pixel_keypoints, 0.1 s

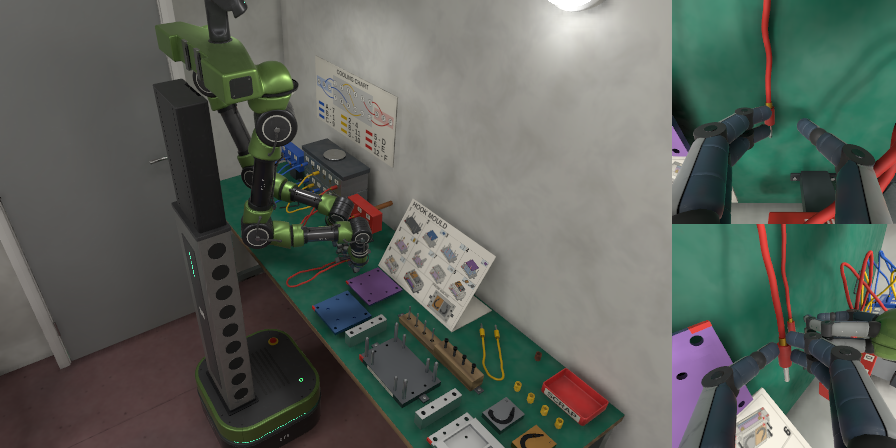R 48 133 1977, -25 19 95, -33 -94 10, 8, tips 0 -13 143, 12 11 145, -12 13 146. L 6 90 2086, 8 79 60, -46 -51 73, 28, tips 0 23 145, 12 -22 146, -12 -22 147. Base. Camera 2150, -1 -82 -57

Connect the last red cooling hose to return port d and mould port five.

R521545500512554500511548500t500518491i500485494m500484493 L498496501498528498502536503t500499500i500500500m500500500
